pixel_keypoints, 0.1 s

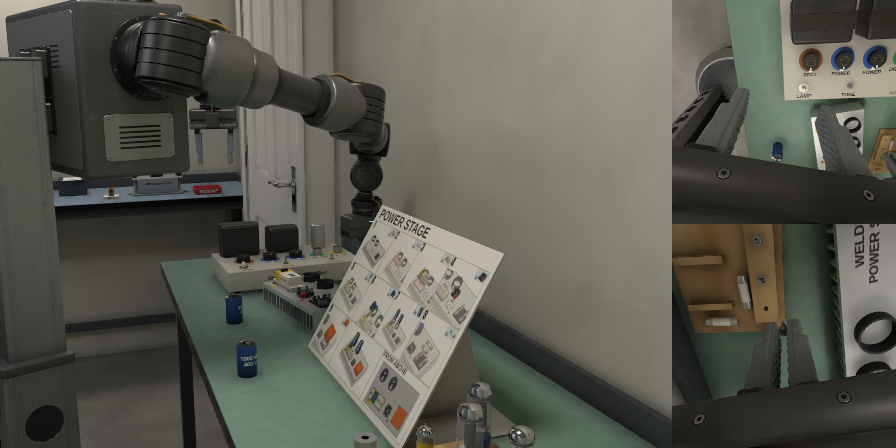R 70 95 1603, 2 98 20, -87 11 -48, 8. L -292 -158 1733, 1 98 19, 100 -3 8, 60. Base. Camera 490, -1 -98 -19

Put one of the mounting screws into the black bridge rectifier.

R510467481514546480507548482 L377327500 B500500500
